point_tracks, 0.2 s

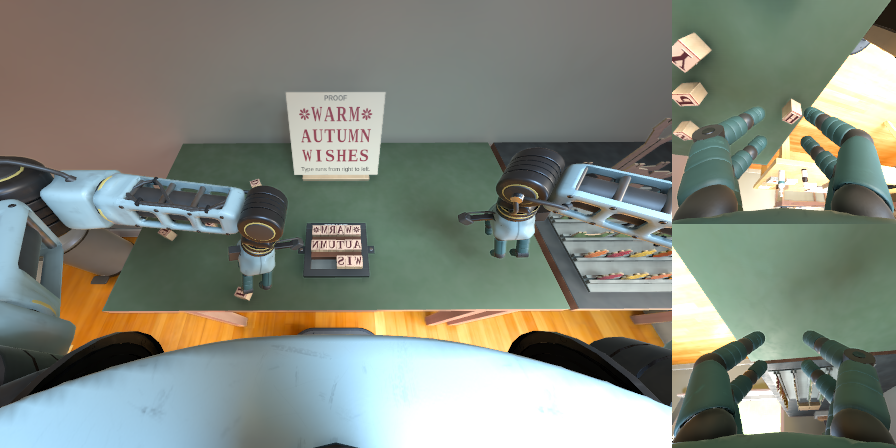R 381 38 516, 39 49 78, 12 -87 49, 39, tips 18 -27 131, 19 27 131, -19 28 131, -19 -27 131. L -191 112 508, -36 57 73, 34 81 -47, 40, tips 18 28 132, 19 -28 131, -19 -27 131, -19 27 131. Base. Head 0 60. Camera 586, 0 -50 -87
0: (512.3, 211.8, 0.423)
1: (503.3, 251.3, 0.502)
2: (497.3, 228.3, 0.530)
3: (0.018, -0.027, 0.131)
4: (0.019, 0.027, 0.131)
5: (-0.019, 0.028, 0.131)
6: (-0.019, -0.027, 0.131)
10: (256.5, 246.0, 0.420)
11: (253.2, 284.8, 0.494)
12: (248.9, 260.6, 0.522)
13: (0.018, 0.028, 0.132)
14: (0.019, -0.028, 0.131)
15: (-0.019, -0.027, 0.131)
16: (-0.019, 0.027, 0.131)
base: (0.000, 0.000, 0.000)
head: (-0.001, 1.050)

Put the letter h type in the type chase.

0: (512.3, 211.9, 0.422)
1: (503.4, 251.5, 0.502)
2: (497.3, 228.2, 0.530)
4: (0.019, 0.028, 0.131)
5: (-0.019, 0.027, 0.131)
10: (236.5, 247.6, 0.419)
11: (247.1, 291.3, 0.488)
12: (230.4, 273.7, 0.507)
13: (0.018, 0.029, 0.132)
16: (-0.019, 0.028, 0.131)
head: (0.001, 1.049)
